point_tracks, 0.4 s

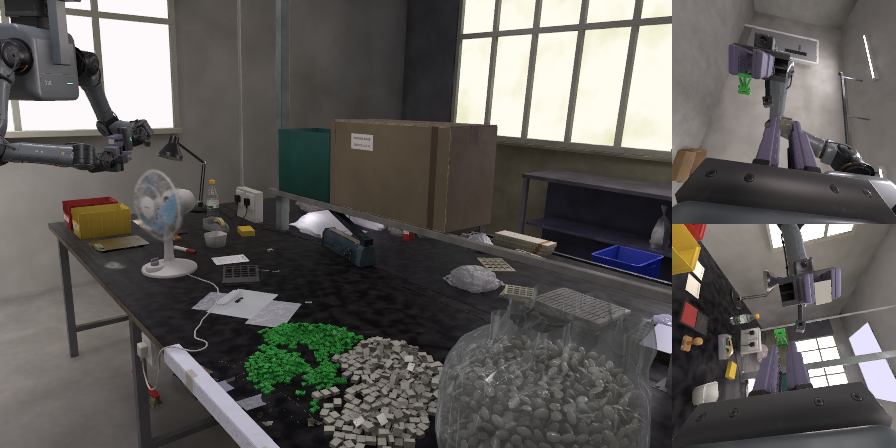R -837 -273 2108, 13 -24 96, 2 -97 -24, 13. L -905 -333 2120, -14 24 -96, 2 -97 -24, 16. Base. Camera 697, 3 -97 -24
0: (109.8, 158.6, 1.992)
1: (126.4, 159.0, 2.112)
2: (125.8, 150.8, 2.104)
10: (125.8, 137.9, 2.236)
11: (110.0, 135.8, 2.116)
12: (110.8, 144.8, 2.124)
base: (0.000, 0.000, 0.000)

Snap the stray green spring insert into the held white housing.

0: (109.1, 156.2, 1.990)
1: (125.7, 155.3, 2.108)
2: (125.3, 150.2, 2.103)
10: (125.7, 138.0, 2.236)
11: (110.1, 137.9, 2.118)
12: (110.5, 142.9, 2.123)
